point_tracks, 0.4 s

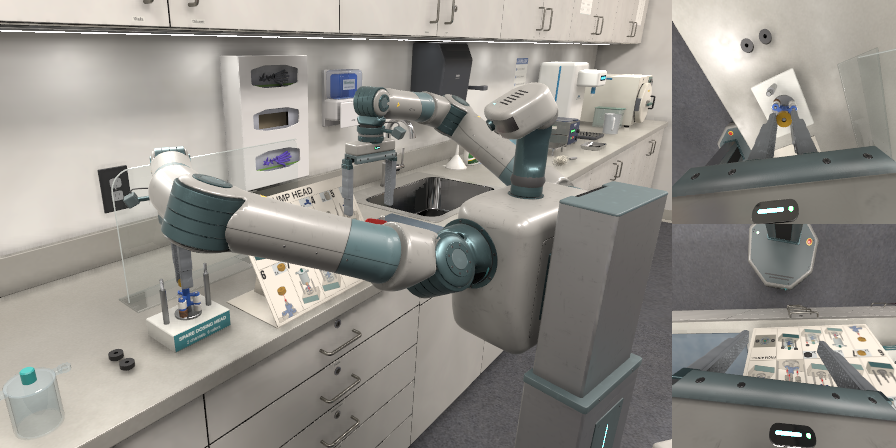R 85 -48 1265, 0 94 34, -78 21 -59, 128. L -335 123 1090, 0 94 34, -56 -28 78, 26. Base. Camera 615, 0 -94 -34
0: (369.3, 158.0, 1.225)
1: (388.9, 198.9, 1.309)
2: (346.1, 209.8, 1.222)
10: (177.4, 227.6, 1.050)
11: (179.9, 274.8, 1.108)
12: (186.7, 282.4, 1.072)
base: (0.000, 0.000, 0.000)

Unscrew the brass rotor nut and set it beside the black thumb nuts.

0: (369.3, 158.0, 1.225)
1: (388.8, 198.9, 1.309)
2: (346.0, 209.7, 1.222)
10: (177.4, 227.5, 1.050)
11: (173.8, 279.1, 1.088)
12: (192.6, 278.1, 1.093)
